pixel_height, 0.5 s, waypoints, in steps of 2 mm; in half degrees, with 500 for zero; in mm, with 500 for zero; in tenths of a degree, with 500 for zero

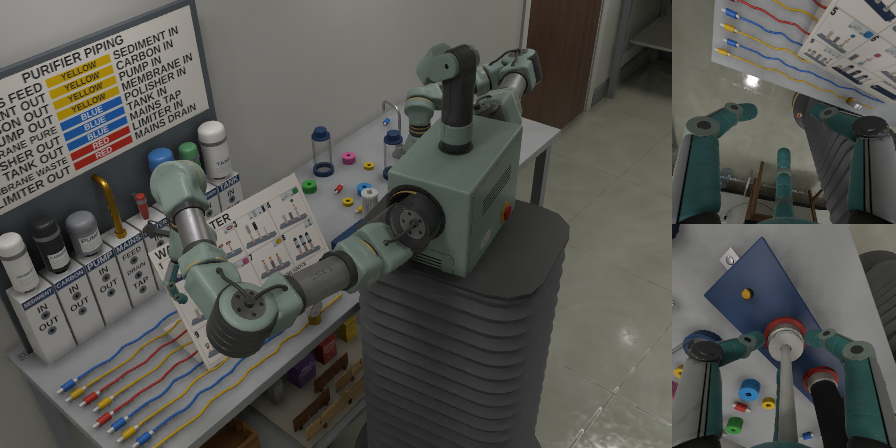R 170 1142 1702, 0 100 0, -30 0 -95, 53, tips 0 -33 146, 31 17 147, -30 17 147. L -311 895 1002, 0 100 0, -15 -1 99, 69, tips 0 43 147, 37 -21 147, -37 -21 147. Base. Camera 2017, -4 60 80, 100 6 0

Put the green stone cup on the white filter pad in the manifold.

R418172446500500500507t500495501i502502500m497502500 L202285561500500500501t500500500i500500500m500500500 B500500500
